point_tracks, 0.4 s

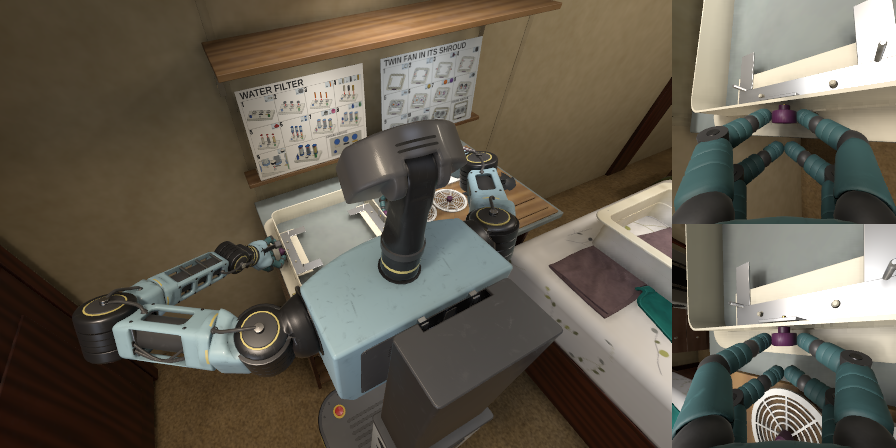R 195 -39 1114, -11 98 17, -31 -19 93, 23, tips 19 -19 130, 19 20 131, -19 8 127, -19 -8 127. L -193 97 1016, 34 5 94, 37 91 -18, 23, tips 19 19 131, 19 -20 131, -19 -7 127, -19 8 127. Base. Camera 828, -6 -69 -72
0: (394.8, 177.8, 1.094)
1: (393.0, 212.9, 1.094)
2: (387.3, 211.0, 1.134)
3: (0.019, -0.019, 0.130)
4: (0.019, 0.020, 0.131)
5: (-0.019, 0.008, 0.127)
6: (-0.019, -0.008, 0.127)
10: (253.3, 254.7, 0.904)
11: (277.4, 259.3, 1.012)
12: (272.9, 246.8, 1.020)
13: (0.019, 0.019, 0.131)
14: (0.019, -0.020, 0.131)
15: (-0.019, -0.007, 0.127)
16: (-0.019, 0.008, 0.127)
base: (0.000, 0.000, 0.000)

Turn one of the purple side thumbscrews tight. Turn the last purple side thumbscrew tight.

0: (407.8, 188.3, 1.027)
1: (392.9, 216.9, 1.100)
2: (386.5, 206.6, 1.122)
3: (0.019, -0.021, 0.130)
4: (0.019, 0.023, 0.131)
5: (-0.019, 0.017, 0.129)
6: (-0.019, -0.017, 0.129)
10: (248.2, 234.9, 0.941)
11: (278.7, 258.3, 0.992)
12: (275.1, 249.8, 1.032)
13: (0.019, 0.023, 0.131)
14: (0.019, -0.023, 0.131)
15: (-0.019, -0.022, 0.131)
16: (-0.019, 0.021, 0.131)
